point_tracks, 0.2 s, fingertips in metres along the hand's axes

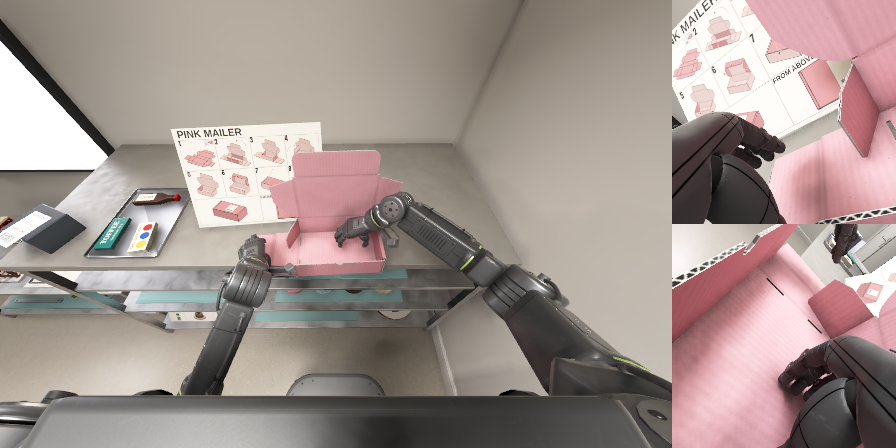R 51 62 688, -1 56 83, -100 -5 2, 60, tips 12 3 105, 18 76 106, 3 76 105, -11 77 102, -23 77 91. L -190 89 613, 0 36 93, 39 86 -33, 81, tips 13 9 103, 18 -86 105, 4 -88 105, -10 -89 102, -23 -87 86. Base. Head 0 52. Camera 1452, 0 -62 -78
0: (354.6, 221.1, 0.588)
1: (364.6, 243.8, 0.687)
2: (338.5, 242.6, 0.689)
3 thumb: (0.012, 0.003, 0.105)
4 index: (0.018, 0.076, 0.106)
5 middle: (0.003, 0.076, 0.105)
6 ring: (-0.011, 0.077, 0.102)
7 little: (-0.023, 0.077, 0.091)
10: (250.2, 243.4, 0.501)
11: (271.2, 272.5, 0.597)
12: (260.5, 239.2, 0.630)
13 thumb: (0.013, 0.009, 0.103)
14 index: (0.018, -0.086, 0.105)
15 middle: (0.004, -0.088, 0.105)
16 ring: (-0.010, -0.089, 0.102)
17 little: (-0.023, -0.087, 0.086)
base: (0.000, 0.000, 0.000)
head: (0.001, 0.902)

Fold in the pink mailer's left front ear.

0: (354.5, 223.6, 0.597)
1: (364.4, 245.8, 0.695)
2: (338.9, 244.7, 0.697)
3 thumb: (0.014, 0.005, 0.105)
4 index: (0.019, 0.077, 0.106)
5 middle: (0.003, 0.075, 0.105)
7 little: (-0.023, 0.078, 0.091)
10: (256.1, 238.2, 0.511)
11: (275.9, 267.4, 0.607)
12: (264.3, 235.3, 0.639)
13 thumb: (0.013, 0.009, 0.104)
14 index: (0.018, -0.087, 0.105)
16 ring: (-0.010, -0.088, 0.102)
17 little: (-0.023, -0.087, 0.087)
